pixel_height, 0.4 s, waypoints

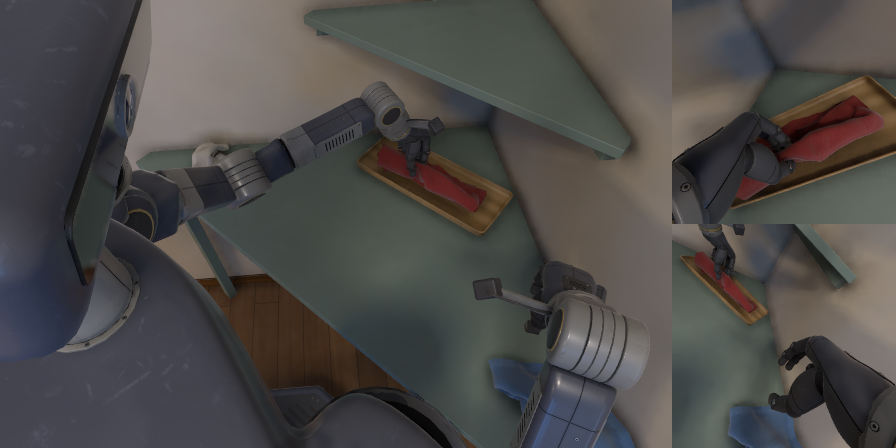R 272 583 261, 4 100 8, 48 -9 87, 45, tips 15 17 124, 23 77 125, 6 77 125, -10 40 66, -21 39 59. L 156 719 684, 8 97 -22, -57 -14 -81, 10, tips 15 -31 125, 24 -56 126, 7 -55 126, -10 -43 56, -22 -42 51. Base. Camera 776, -4 81 59, 100 5 0

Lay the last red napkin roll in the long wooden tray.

R536307193500500500499t500500500i501501500m500500500r500500499l500500499 L412171050495500504490t502482494i499508497m499509496r499500500l501501500 B500500500
